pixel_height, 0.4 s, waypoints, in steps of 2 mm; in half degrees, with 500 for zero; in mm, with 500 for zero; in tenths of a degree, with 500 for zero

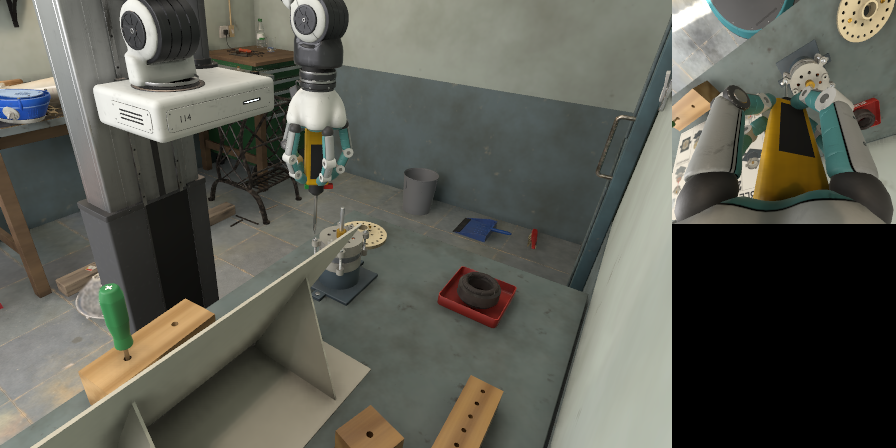R -25 303 714, -1 100 0, 88 1 -48, 39, tips 0 -28 146, 26 -9 146, 17 22 146, -15 21 146, -26 -10 146. Base. Camera 1408, 2 50 87, 100 -4 0

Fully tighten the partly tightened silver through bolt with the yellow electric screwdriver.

R314173550500500499485t500531481i461511471m474466470r525468470l537516471 B500500500
